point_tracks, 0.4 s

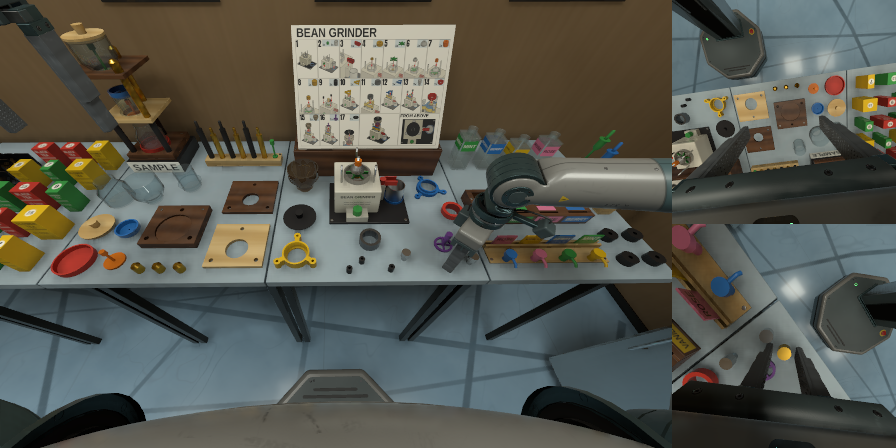R 290 89 602, 1 61 79, -70 57 -43, 41. L -412 -152 363, 0 62 79, -100 1 -1, 128. Base. Camera 545, 0 -61 -79
0: (474.6, 230.2, 0.507)
1: (458.9, 251.5, 0.615)
2: (446.7, 267.0, 0.588)
10: (-40.4, 16.9, 0.269)
11: (6.9, 120.7, 0.362)
12: (107.6, 120.0, 0.364)
base: (0.000, 0.000, 0.000)

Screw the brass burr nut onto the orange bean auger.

0: (475.3, 228.9, 0.503)
1: (457.6, 253.1, 0.607)
2: (449.4, 263.6, 0.589)
10: (-40.1, 16.9, 0.269)
11: (7.2, 120.7, 0.363)
12: (107.8, 119.9, 0.364)
